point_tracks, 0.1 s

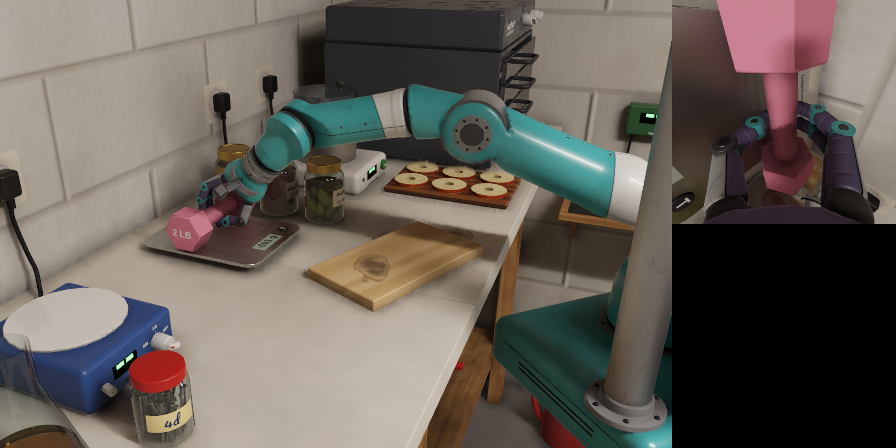R -205 -19 1089, -64 54 55, -65 -76 -1, 20, tips 0 -18 122, 10 16 123, -10 16 123. Camera 1372, -1 -92 -40
0: (253.9, 170.5, 1.023)
1: (221.1, 220.9, 1.090)
2: (205.7, 203.0, 1.089)
3: (0.000, -0.018, 0.122)
4: (0.010, 0.016, 0.123)
5: (-0.010, 0.016, 0.123)

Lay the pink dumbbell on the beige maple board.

0: (257.4, 155.2, 1.010)
1: (220.7, 203.5, 1.076)
2: (211.0, 192.1, 1.076)
3: (0.000, 0.010, 0.107)
4: (0.010, -0.005, 0.113)
5: (-0.010, -0.005, 0.113)
